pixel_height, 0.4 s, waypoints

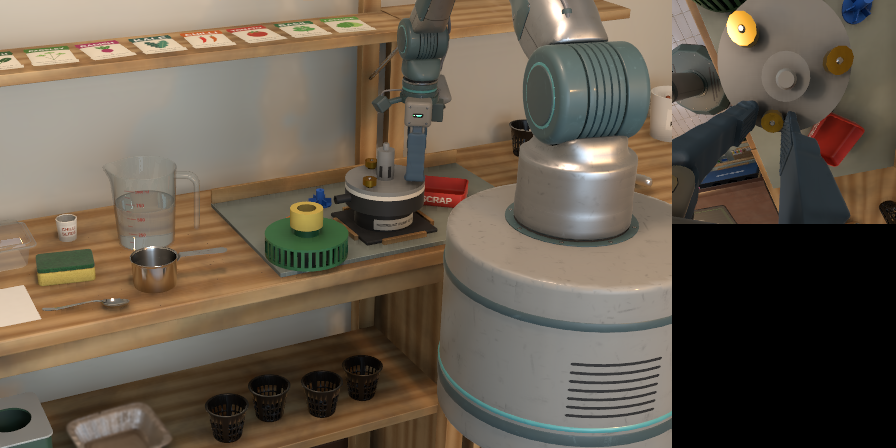R 159 750 1943, -1 100 0, 8 0 100, 33. Base. Camera 867, 1 41 91, 100 -2 0

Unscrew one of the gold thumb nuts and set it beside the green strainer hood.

R417169118500546500485 B500500500
